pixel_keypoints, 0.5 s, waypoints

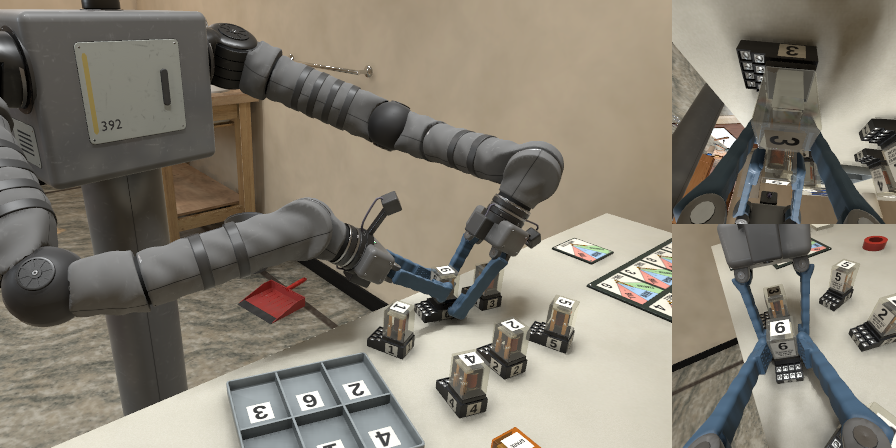R 160 98 848, 82 37 43, 30 37 -88, 34. L 193 129 873, -49 85 19, 30 37 -88, 39. Camera 476, 1 -92 -39

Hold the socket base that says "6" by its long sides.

R540573513590601508602622518 L651523500620624505606602495
